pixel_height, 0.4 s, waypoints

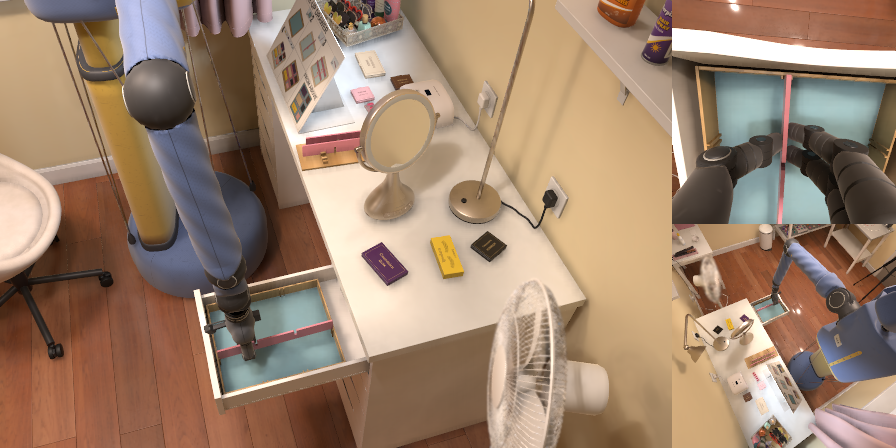R -201 1491 812, 3 100 7, -29 -6 96, 0, tips 0 -11 176, 15 10 178, -15 10 178. Base. Camera 1558, 1 77 63, 100 -2 0

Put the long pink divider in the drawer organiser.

R247346055500501502501t500519490i500484493m500482492 B500500500
